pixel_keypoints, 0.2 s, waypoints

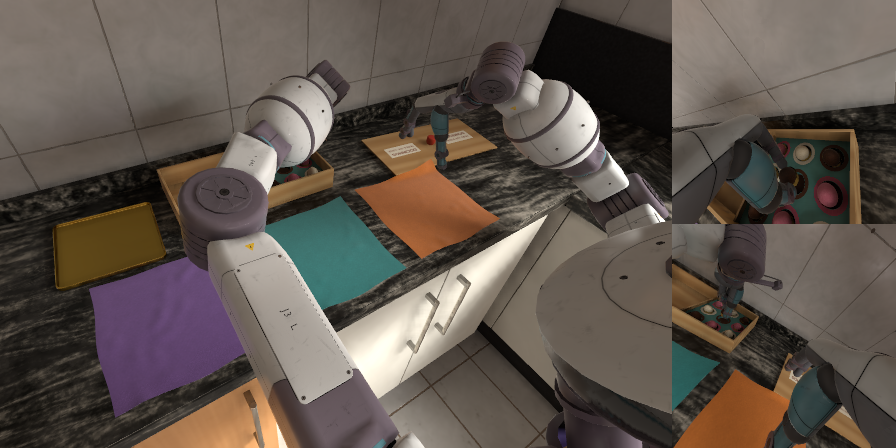R 212 -189 921, -7 72 70, -47 -64 61, 119, tips 21 -14 152, 30 130 154, 6 130 155. L -143 -186 1019, -7 71 70, 96 25 -16, 13, tips 22 -34 153, 23 -82 155, 9 -54 88. Base. Camera 662, 7 -72 -70

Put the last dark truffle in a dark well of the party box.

R598313500 L446341508451402508443399507t500497500i500502499m500500501
